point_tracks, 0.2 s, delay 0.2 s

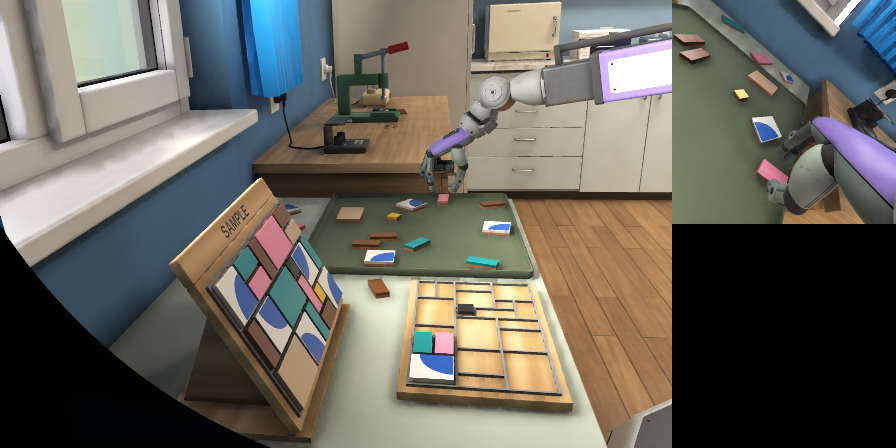R 242 -86 1357, 4 94 34, -98 -3 22, 33, tips 15 24 122, 24 72 123, 6 71 123, -9 31 79, -18 32 70. Base. Camera 1205, -4 -94 -33
0: (443.1, 132.2, 1.317)
1: (454.2, 185.1, 1.351)
2: (430.5, 184.7, 1.363)
3: (0.015, 0.024, 0.122)
4: (0.024, 0.072, 0.123)
5: (0.006, 0.071, 0.123)
6: (-0.009, 0.031, 0.079)
7: (-0.018, 0.032, 0.070)
base: (0.000, 0.000, 0.000)

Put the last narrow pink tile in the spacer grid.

0: (443.2, 136.1, 1.318)
1: (454.3, 188.9, 1.352)
2: (430.6, 188.5, 1.364)
6: (-0.009, 0.031, 0.078)
7: (-0.018, 0.032, 0.071)
